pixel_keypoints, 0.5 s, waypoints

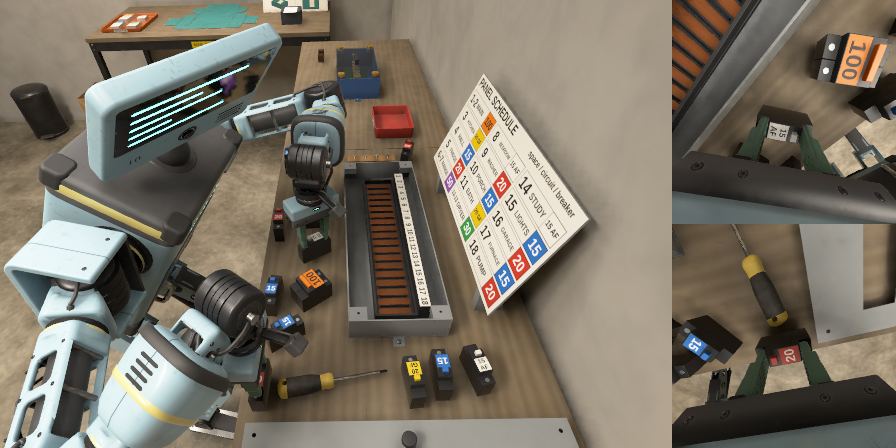R -133 256 658, 3 73 69, -1 69 -73, 43. L -51 32 897, 2 73 68, -86 36 -36, 43. Base. Camera 1565, -2 -73 -68

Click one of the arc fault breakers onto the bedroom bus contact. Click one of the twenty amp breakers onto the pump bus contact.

R451583470467632466452671482 L490411459487489455497468470 B500500500
